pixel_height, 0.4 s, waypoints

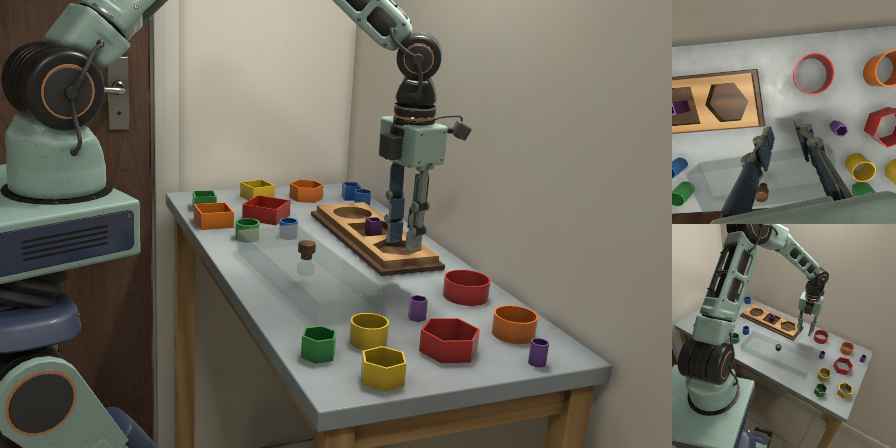R 134 430 1266, 0 100 1, 53 0 -85, 38. Base. Camera 522, 2 31 95, 100 -6 0

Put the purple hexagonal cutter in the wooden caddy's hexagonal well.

R421266081499490500500 B500500500
